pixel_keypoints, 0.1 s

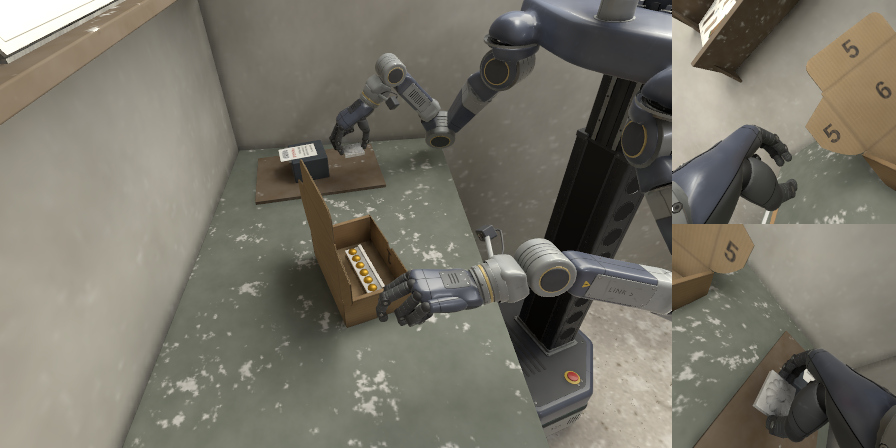R 46 -223 1186, 5 71 70, -97 20 -14, 53, tips 15 11 124, 24 79 125, 6 79 125, -10 41 58, -21 41 52. L 96 149 668, -57 67 48, 82 39 42, 25, tips 15 -27 124, 23 -67 125, 7 -67 125, -10 -40 66, -21 -39 59. Base. Camera 1575, -9 -76 -64

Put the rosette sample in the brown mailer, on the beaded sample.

R512329460522383463504389464t501524496i499488498m499489498r500500500l500500500 L608567500569641501546628498t500500500i500499500m500500500r500500500l501500500 B500500500
